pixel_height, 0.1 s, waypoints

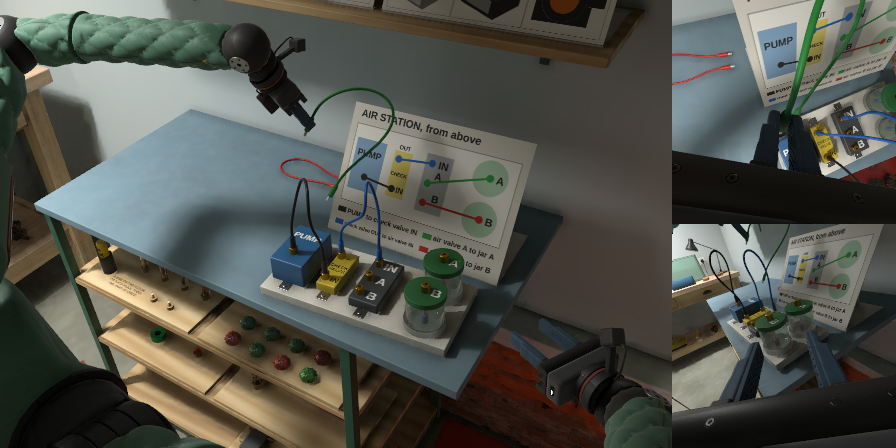R 267 765 704, -45 12 88, 89 0 45, 46. L -92 627 1176, 45 86 24, 47 0 -88, 11. Base. Camera 941, -3 60 80, 100 5 0

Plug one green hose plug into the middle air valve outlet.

R531333177 L329124317504508490489 B500500500
